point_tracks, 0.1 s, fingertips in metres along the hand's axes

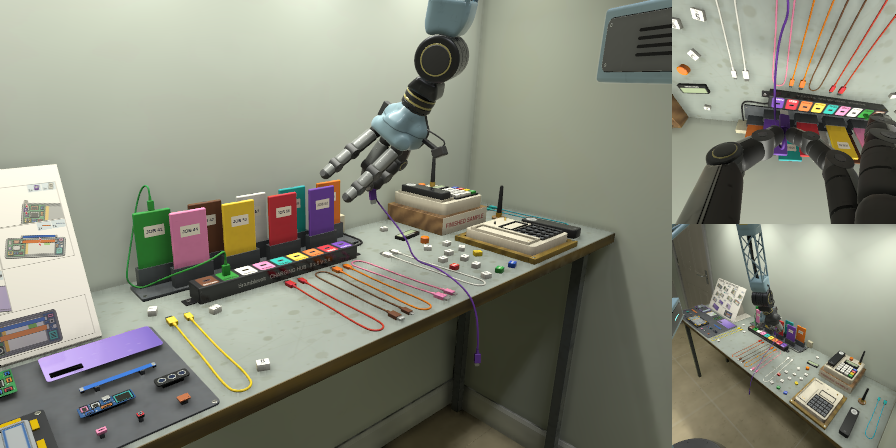R 80 -89 1022, -39 74 54, -67 17 -72, 1, tips 0 -12 175, 30 113 167, 0 12 178, -30 126 155. Base. Camera 1231, 0 -96 -29
0: (400.1, 131.5, 0.957)
1: (376.5, 179.6, 1.030)
2: (370.3, 180.7, 1.015)
3 thumb: (0.000, -0.012, 0.175)
4 index: (0.030, 0.113, 0.167)
5 middle: (0.000, 0.012, 0.178)
6 ring: (-0.030, 0.126, 0.155)
base: (0.000, 0.000, 0.000)

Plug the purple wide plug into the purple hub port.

0: (383.9, 152.6, 1.006)
1: (360.0, 194.9, 1.081)
2: (354.1, 196.2, 1.066)
3 thumb: (0.000, -0.003, 0.171)
4 index: (0.030, 0.116, 0.165)
5 middle: (0.000, 0.003, 0.174)
6 ring: (-0.030, 0.127, 0.155)
